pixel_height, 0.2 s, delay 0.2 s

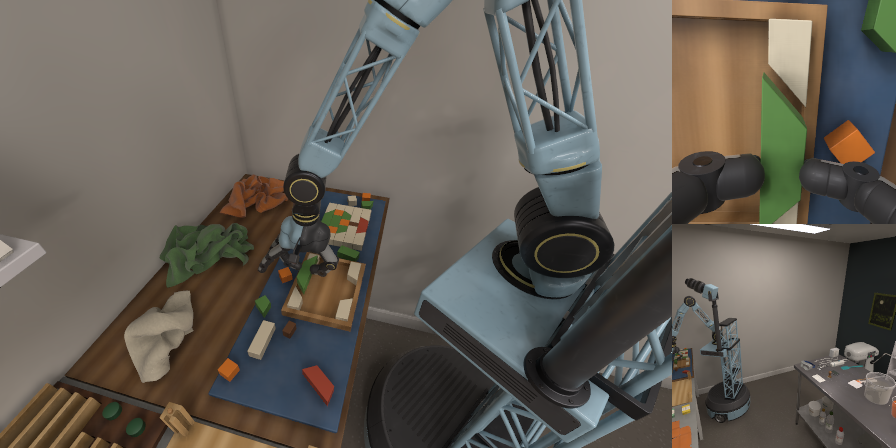R -60 613 527, -4 100 1, -97 -4 25, 21, tips 0 -25 158, 30 106 170, 0 20 161, -30 105 170. Camera 687, 2 65 76, 100 -3 0

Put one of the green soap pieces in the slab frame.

R304270070500499502485t500502500i500502499m500496497r500502499
